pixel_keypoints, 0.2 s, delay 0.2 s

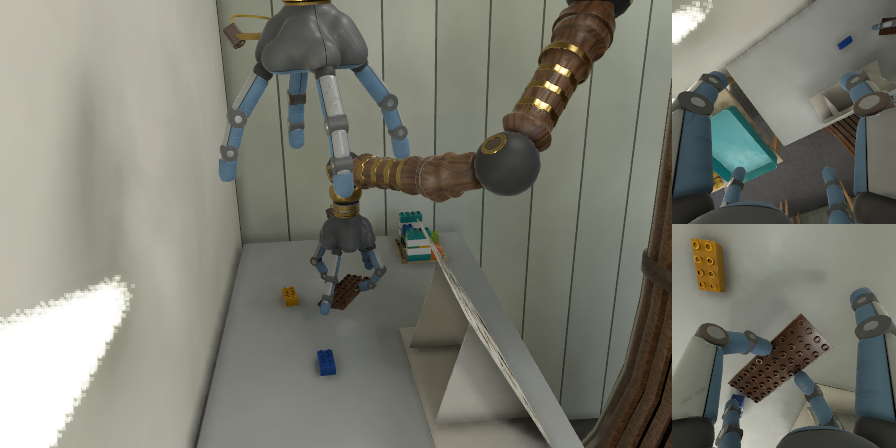R 30 144 1530, 4 93 36, 90 12 -41, 52, tips 0 -36 168, 122 0 175, 0 35 166, -127 0 172. L -23 -83 808, 5 93 37, -29 -34 90, 195, tips 0 110 179, 110 0 179, 0 -110 179, -110 0 179. Camera 769, -5 -93 -37

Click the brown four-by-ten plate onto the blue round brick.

R521498519515562521532572516t500508495i494500503m500490495r497500499 L474250500
